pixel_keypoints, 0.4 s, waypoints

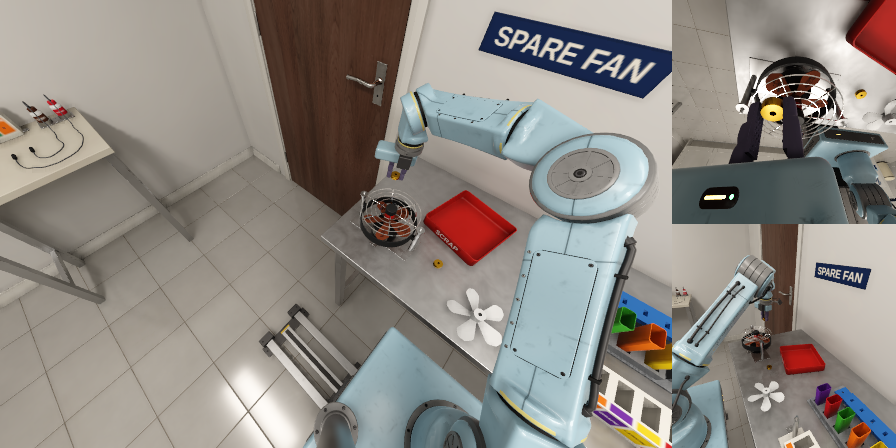R 180 -138 678, -1 56 83, 95 27 -17, 23. Camera 661, 0 -56 -83

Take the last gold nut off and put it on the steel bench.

R596416658581455635586459637
